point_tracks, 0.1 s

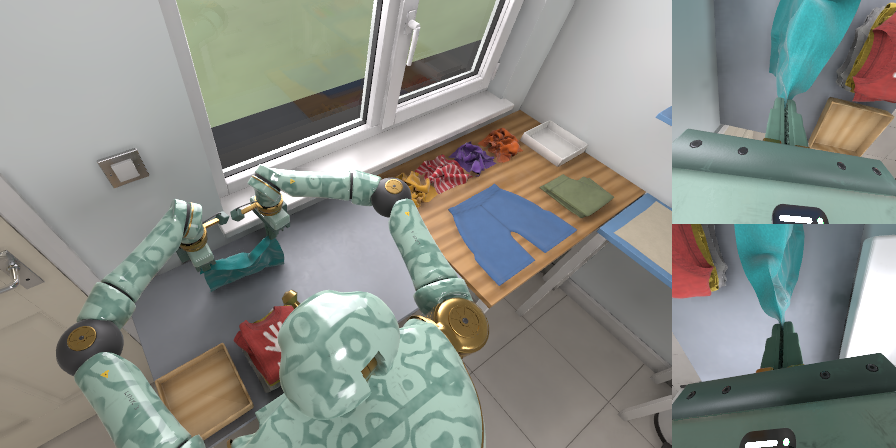R -181 27 1013, -10 59 80, -68 -63 38, 2. L -343 107 947, -8 57 82, 55 71 -44, 2. Base. Camera 1049, 5 -61 -79
0: (268.4, 205.7, 0.918)
1: (272.8, 235.2, 1.009)
2: (268.0, 230.2, 1.018)
10: (192.7, 239.8, 0.848)
11: (205.6, 267.3, 0.942)
12: (202.3, 260.8, 0.952)
base: (0.000, 0.000, 0.000)

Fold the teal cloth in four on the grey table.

0: (268.3, 198.1, 0.892)
1: (272.5, 228.4, 0.985)
2: (268.4, 223.5, 0.993)
10: (187.8, 233.2, 0.821)
11: (201.7, 262.4, 0.915)
12: (198.0, 255.2, 0.925)
